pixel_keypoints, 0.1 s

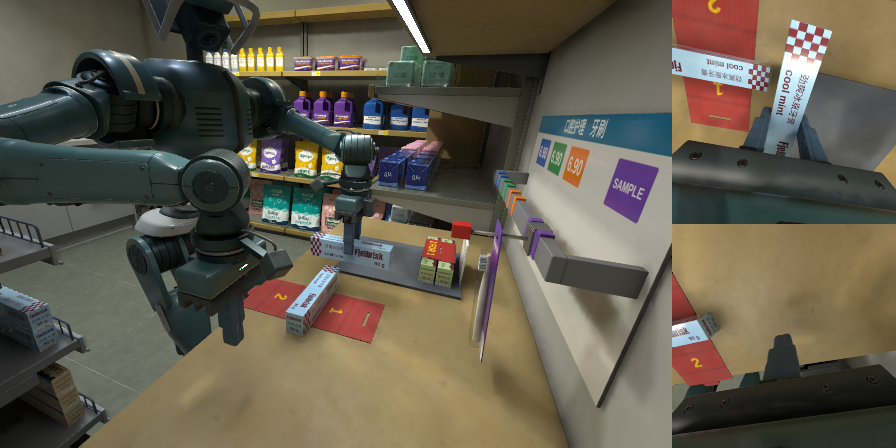R -137 147 405, -4 93 36, -34 32 -88, 0. L 36 48 680, -3 94 34, 38 -30 88, 33. Base. Camera 372, 4 -94 -34

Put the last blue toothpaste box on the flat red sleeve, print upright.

R389541501403652505391670496 L503457468508533459493541481 B500500500
